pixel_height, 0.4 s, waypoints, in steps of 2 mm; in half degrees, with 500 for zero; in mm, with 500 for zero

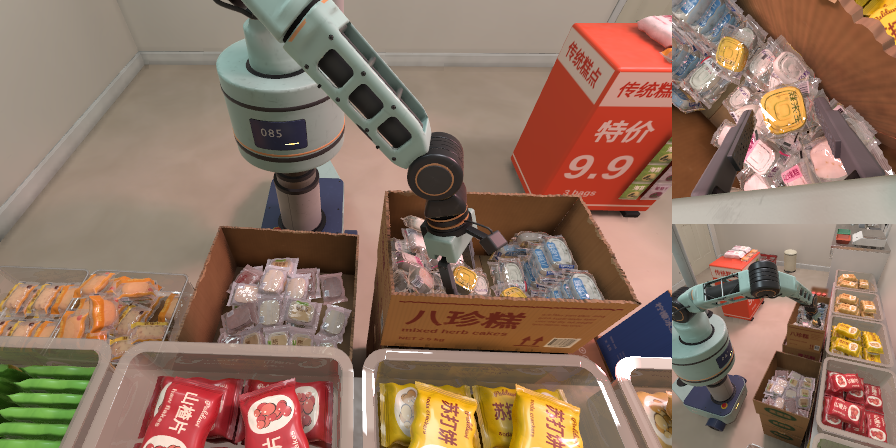R 214 539 324, 33 91 -25, -60 0 -80, 62. Camera 1338, -1 77 64, 100 1 0

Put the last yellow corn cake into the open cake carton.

R460280398500500500518
